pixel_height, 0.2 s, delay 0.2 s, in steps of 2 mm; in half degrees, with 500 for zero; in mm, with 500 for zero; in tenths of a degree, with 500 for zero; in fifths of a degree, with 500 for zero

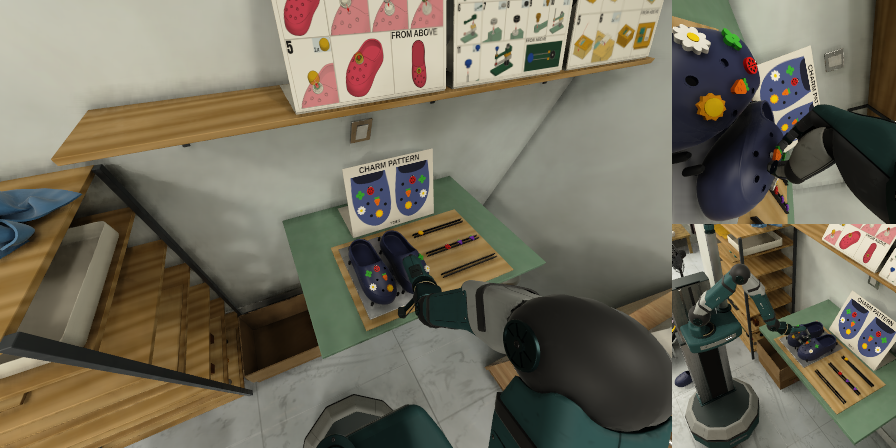R 268 682 375, 41 80 44, -31 -33 89, 11, tips 15 28 124, 16 65 126, 6 43 71. Base. Head 70 50. Camera 1618, 0 77 64, 100 0 0

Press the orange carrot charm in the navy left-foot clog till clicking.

R413267465500500501489t501503499i500497499m500500500 B500500500
